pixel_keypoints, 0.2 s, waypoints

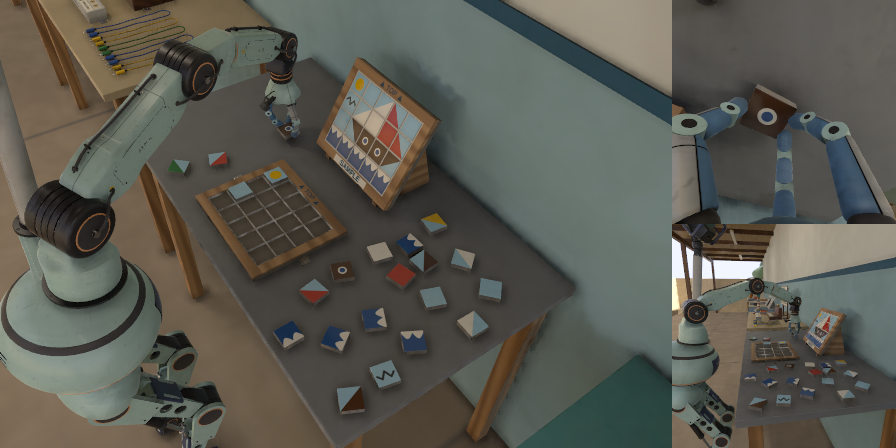R -145 -290 1657, 0 67 75, -52 -64 57, 37, tips 0 -52 146, 12 7 147, -12 7 147. Base. Camera 1074, 1 -67 -74

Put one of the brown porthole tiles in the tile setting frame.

R444292485451352488443340483t500508499i497496498m504494497
